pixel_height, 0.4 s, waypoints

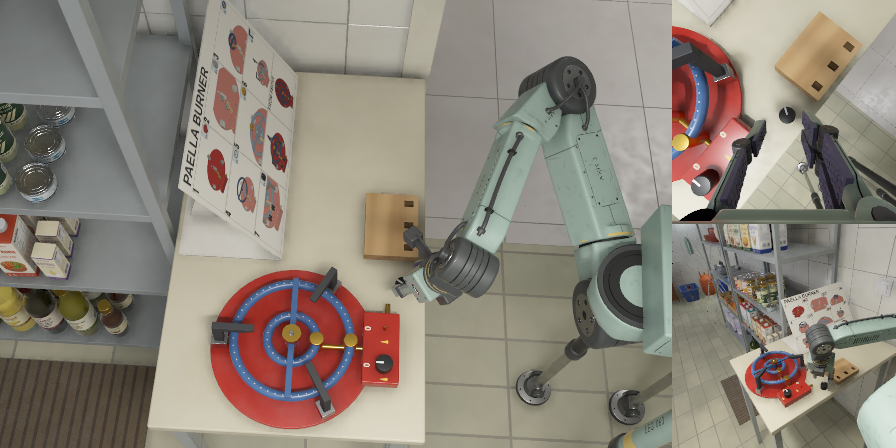R 163 1236 500, -20 94 29, 81 -1 58, 45. Camera 1323, 2 90 44, 100 -3 0

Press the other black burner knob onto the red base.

R413276087502510502500
